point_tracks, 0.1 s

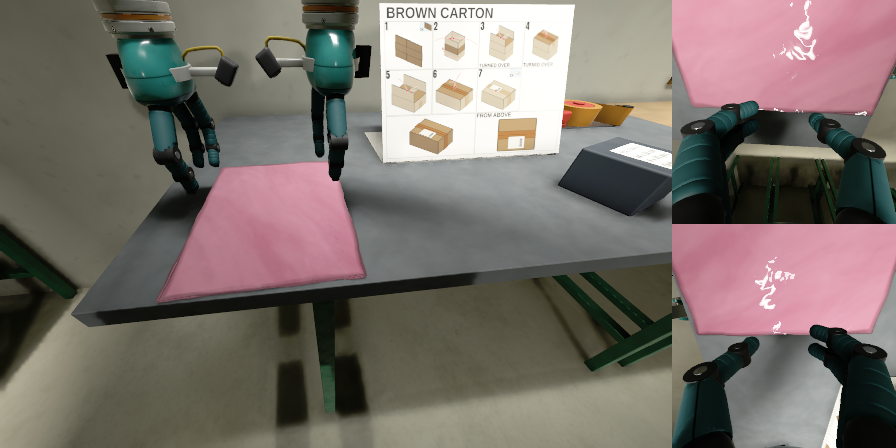R -8 -99 350, -2 76 65, -18 -64 75, 55, tips 0 -37 146, 12 36 147, -12 35 147. L -196 -79 335, -1 76 65, 14 64 -75, 55, tips 0 37 145, 12 -36 146, -12 -36 147. Base. Head -7 40. Camera 236, 0 -76 -65
0: (329.7, 57.4, 0.272)
1: (334.2, 167.9, 0.322)
2: (325.8, 145.8, 0.378)
3: (0.000, -0.037, 0.146)
4: (0.012, 0.036, 0.147)
5: (-0.012, 0.035, 0.147)
10: (156.8, 66.9, 0.257)
11: (188.1, 181.1, 0.307)
12: (204.3, 156.1, 0.364)
13: (0.000, 0.037, 0.145)
14: (0.012, -0.036, 0.146)
15: (-0.012, -0.036, 0.147)
base: (0.000, 0.000, 0.000)
head: (-0.124, 0.705)

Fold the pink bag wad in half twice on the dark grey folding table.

0: (325.2, 62.3, 0.277)
1: (330.3, 170.3, 0.327)
2: (324.5, 147.9, 0.384)
4: (0.012, 0.036, 0.146)
5: (-0.012, 0.036, 0.147)
10: (156.5, 66.5, 0.257)
11: (187.9, 181.0, 0.306)
12: (204.2, 155.9, 0.363)
head: (-0.122, 0.703)
